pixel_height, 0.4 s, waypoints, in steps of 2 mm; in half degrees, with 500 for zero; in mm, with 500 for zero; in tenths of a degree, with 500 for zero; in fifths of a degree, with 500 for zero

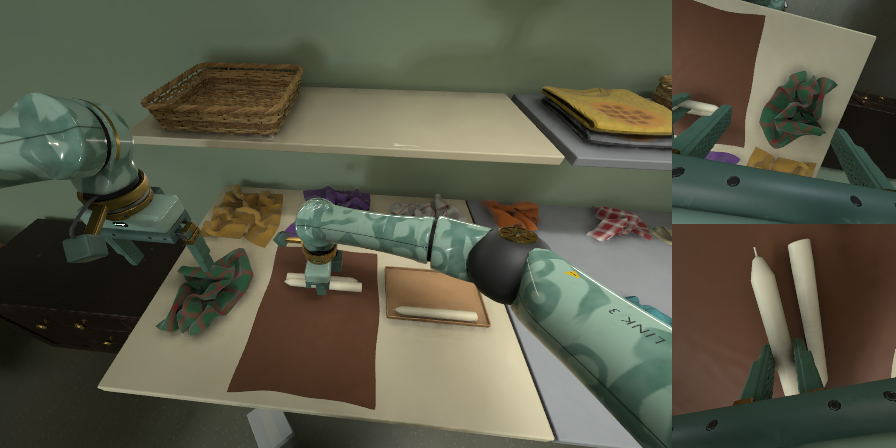R -32 541 327, 0 100 -1, 8 1 100, 22. L -266 341 252, 0 100 1, -99 0 11, 110. Base. Head 6 46. Camera 1406, 0 72 70, 100 0 0

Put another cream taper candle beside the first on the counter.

R318286426501500500496 L169258532
